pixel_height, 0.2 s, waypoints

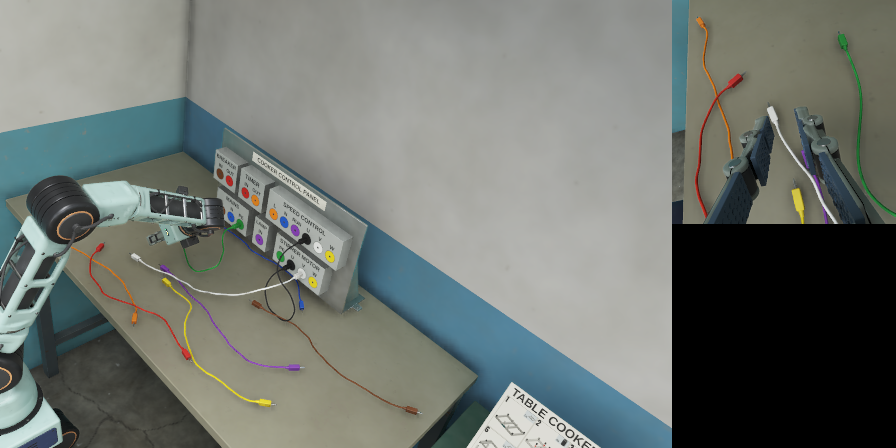R -279 955 1174, -50 71 49, 69 -1 72, 26. Base. Camera 1072, 12 57 81, 98 -20 0

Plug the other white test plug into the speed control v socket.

R149235107501488501500
